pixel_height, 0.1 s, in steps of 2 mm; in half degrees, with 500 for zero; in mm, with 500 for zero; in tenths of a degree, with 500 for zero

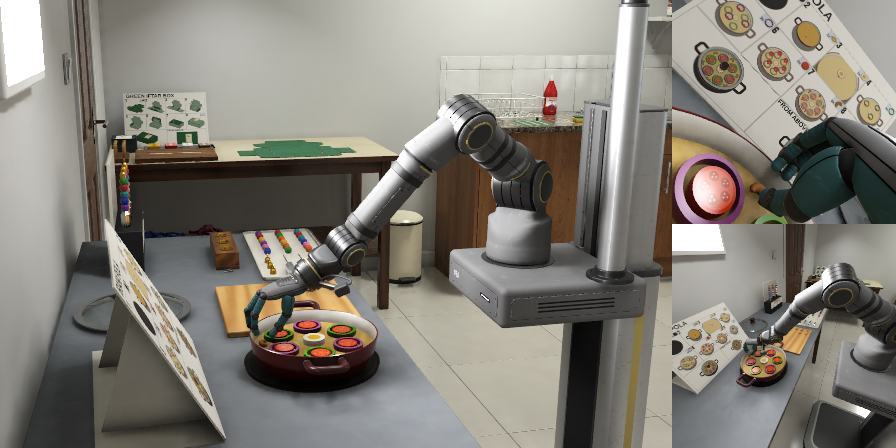R -129 550 1394, -30 95 -8, -91 -31 -26, 19, tips 12 24 104, 18 55 105, 3 56 105. Base. Camera 1424, 0 24 97, 100 0 0

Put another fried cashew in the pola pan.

R264311456500500500502t500499500i500500500m500501500 B500500500
